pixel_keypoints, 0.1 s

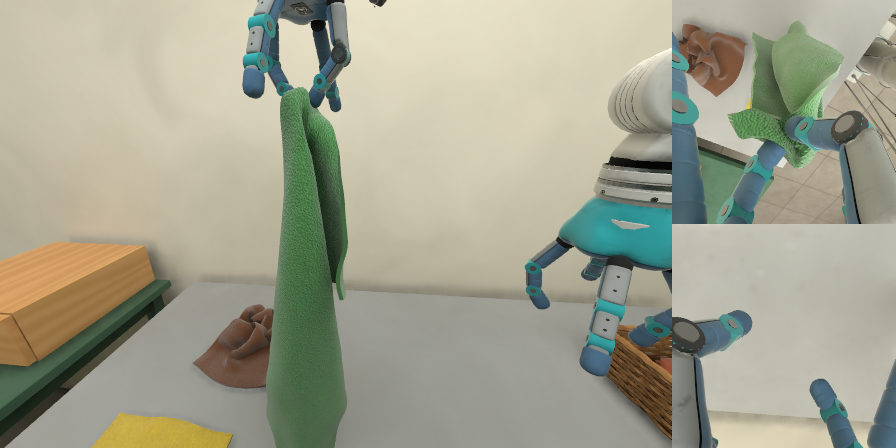R 269 97 256, 0 94 34, -72 -24 66, 60, tips 0 -37 124, 96 0 109, 0 36 123, -92 0 112. L -33 -132 251, -1 94 35, 92 14 -37, 4, tips 0 10 120, 83 0 119, 0 -7 119, -76 0 121. Base. Head 6 20. Camera 536, 0 -94 -34

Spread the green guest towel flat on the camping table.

R801473487794665504700604505i500500500m500500500r496500496 L462111505475310508460311500t500482487i501500498m500523481r500500500 B500500500
